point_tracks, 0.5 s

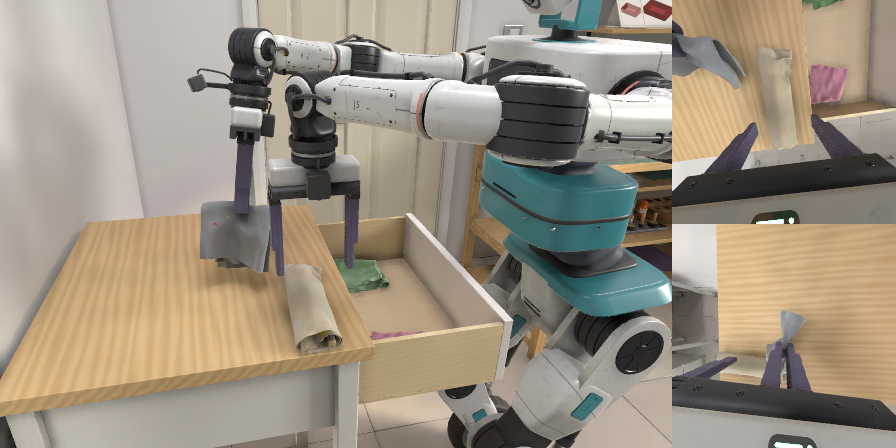R -164 -33 851, -12 96 25, -13 -26 96, 9. L -33 60 772, 0 91 41, 97 -9 21, 99. Base. Camera 1270, 0 -91 -41
0: (245.6, 134.2, 0.821)
1: (240.1, 205.7, 0.837)
2: (241.0, 202.0, 0.865)
10: (313.0, 189.6, 0.723)
11: (350.6, 257.5, 0.785)
12: (276.2, 265.2, 0.760)
base: (0.000, 0.000, 0.000)

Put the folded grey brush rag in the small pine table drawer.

0: (265.1, 116.1, 0.841)
1: (262.6, 186.5, 0.859)
2: (262.2, 183.6, 0.885)
